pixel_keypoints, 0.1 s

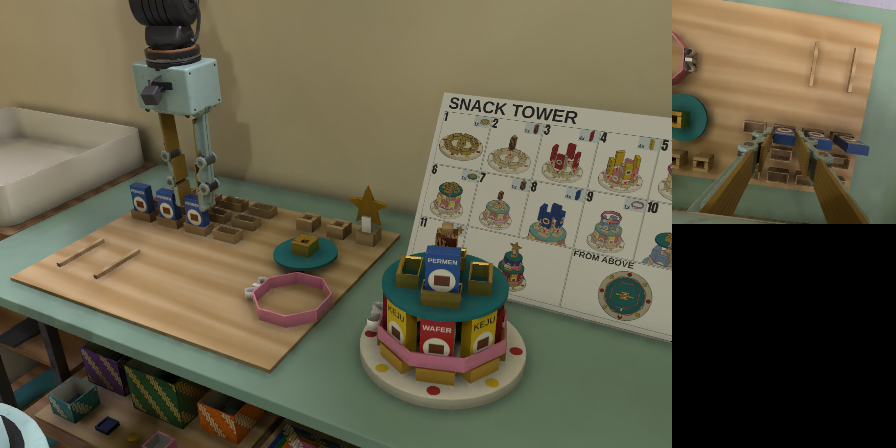R -258 -56 1159, 4 89 45, -87 -19 45, 43. Camera 551, -4 -89 -45

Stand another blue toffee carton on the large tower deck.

R349359500370457502347450499
